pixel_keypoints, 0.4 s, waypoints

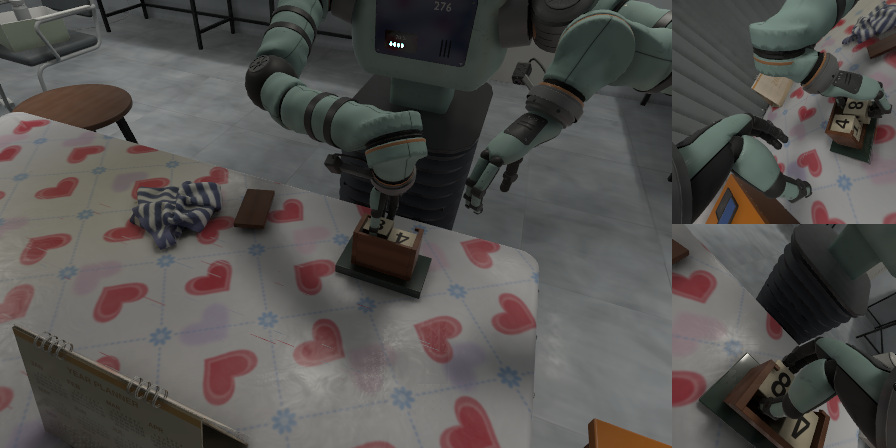R 72 5 689, -14 87 47, 37 -39 84, 39, tips 14 12 105, 18 64 105, 3 64 106. L 209 -42 554, -3 75 66, 80 -38 46, 56, tips 12 -5 104, 18 -73 105, 3 -74 105. Base. Camera 530, 3 -75 -66

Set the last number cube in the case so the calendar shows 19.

R556404500535516496546493503t500497500i500503500m500502500 L680331500670438502633469498t500500500i500500500m500500500 B500500500
